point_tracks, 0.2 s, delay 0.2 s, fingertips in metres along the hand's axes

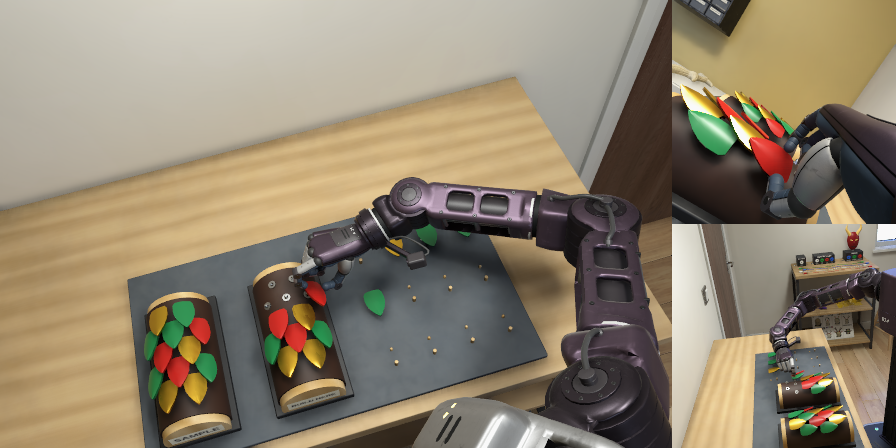R -37 99 984, -44 75 49, -83 -12 -55, 16, tips 14 19 91, 14 58 92, 5 38 54, -8 35 48, -18 35 43. Base. Camera 961, -8 -55 -83
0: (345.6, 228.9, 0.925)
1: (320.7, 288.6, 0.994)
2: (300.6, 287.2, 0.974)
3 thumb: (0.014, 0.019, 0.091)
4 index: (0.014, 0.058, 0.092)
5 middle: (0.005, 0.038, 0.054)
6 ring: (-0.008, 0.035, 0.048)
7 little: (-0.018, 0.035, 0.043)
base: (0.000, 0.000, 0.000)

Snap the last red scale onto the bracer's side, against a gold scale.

0: (343.2, 233.7, 0.932)
1: (314.1, 292.7, 0.996)
2: (302.6, 291.8, 0.984)
3 thumb: (0.014, 0.021, 0.090)
4 index: (0.015, 0.052, 0.090)
6 ring: (-0.008, 0.034, 0.049)
7 little: (-0.018, 0.034, 0.044)
